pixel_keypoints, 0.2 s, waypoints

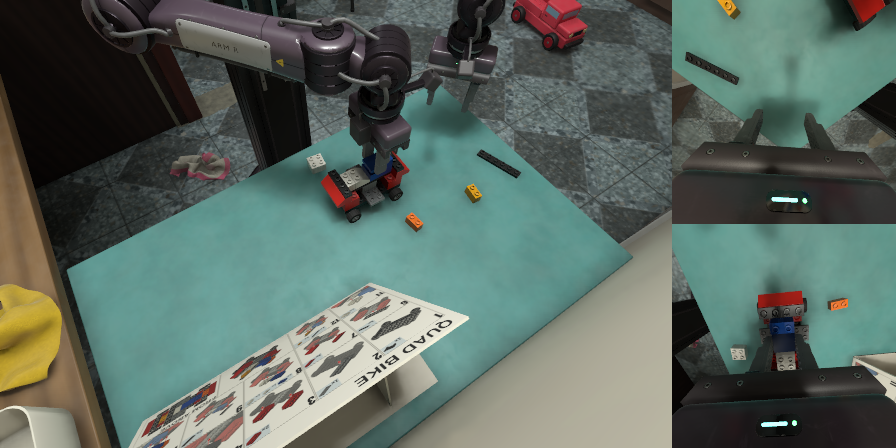R 69 -117 675, 2 48 88, 50 76 -42, 31. L 226 -248 750, 2 47 88, -95 -27 17, 59. Base. Camera 644, -2 -47 -88

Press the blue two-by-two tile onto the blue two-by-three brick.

R542332506530393502543416508 L627237500 B500500500
